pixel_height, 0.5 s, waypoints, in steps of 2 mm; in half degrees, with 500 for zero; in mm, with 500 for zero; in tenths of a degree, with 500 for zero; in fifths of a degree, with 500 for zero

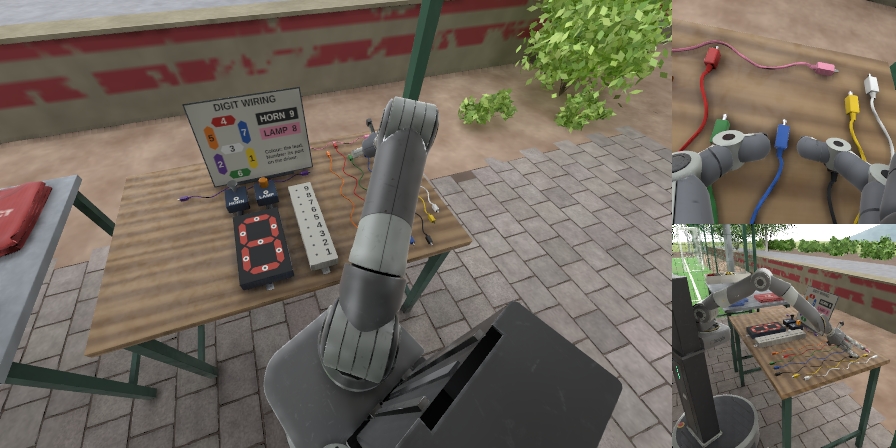R 136 722 952, -18 70 69, 93 -11 36, 25, tips 0 -25 158, 30 122 160, 0 23 160, -30 122 160. Base. Head -41 53. Camera 1559, 0 80 60, 100 0 0

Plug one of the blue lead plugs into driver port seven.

R365152409500501501499t500500500i500504496m500500500r500504496 B500500500
